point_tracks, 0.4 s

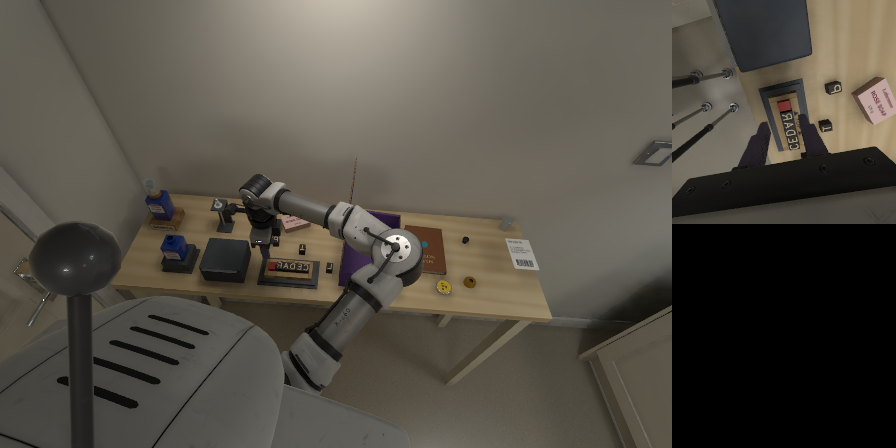R -193 67 959, -5 63 77, 6 -77 63, 40. Base. Camera 927, 6 -63 -78
0: (261.7, 219.5, 0.866)
1: (264.7, 255.5, 0.940)
2: (268.7, 238.2, 0.978)
base: (0.000, 0.000, 0.000)

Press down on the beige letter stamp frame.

done
